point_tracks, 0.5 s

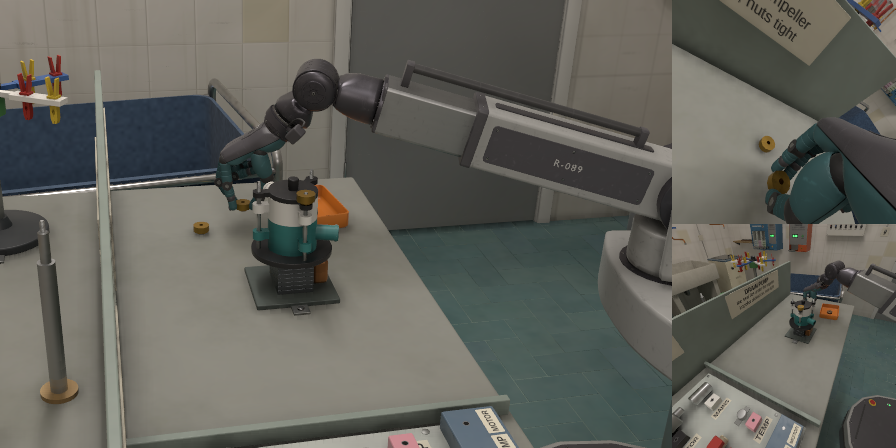R -151 -37 1528, -4 91 42, -99 -10 11, 17, tips 16 31 122, 24 62 123, 7 64 123, -8 28 67, -17 30 58. Base. Camera 667, 4 -91 -42
0: (242.1, 130.4, 1.478)
1: (253.2, 201.5, 1.526)
2: (230.8, 199.4, 1.530)
3: (0.016, 0.031, 0.122)
4: (0.024, 0.062, 0.123)
5: (0.007, 0.064, 0.123)
6: (-0.008, 0.028, 0.067)
7: (-0.017, 0.030, 0.058)
base: (0.000, 0.000, 0.000)

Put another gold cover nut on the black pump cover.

0: (273.1, 90.8, 1.377)
1: (278.9, 168.2, 1.424)
2: (265.3, 166.0, 1.430)
3: (0.017, 0.049, 0.115)
4: (0.023, 0.053, 0.121)
5: (0.006, 0.053, 0.119)
6: (-0.008, 0.029, 0.064)
7: (-0.017, 0.031, 0.057)
